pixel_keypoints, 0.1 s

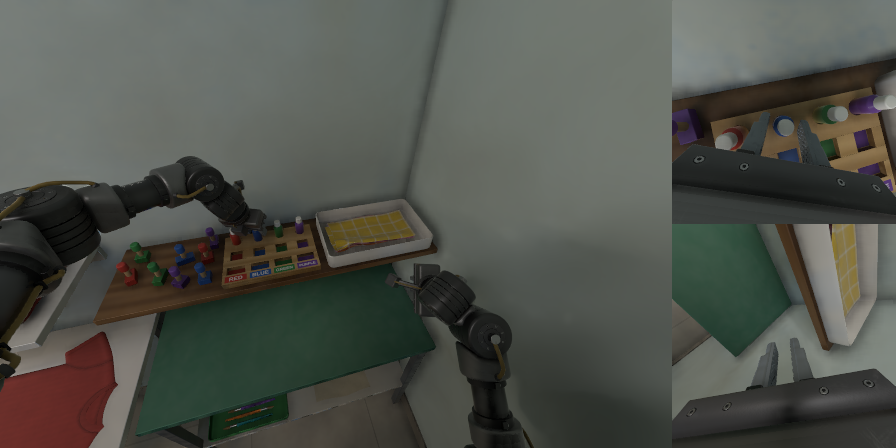R 206 157 670, 4 12 99, 4 -99 12, 18. L -247 20 793, 8 36 93, 99 11 -13, 40. Base. Head 0 41. Camera 1644, 0 -75 -66

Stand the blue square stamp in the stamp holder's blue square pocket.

R592597499 L401476478 B500500500
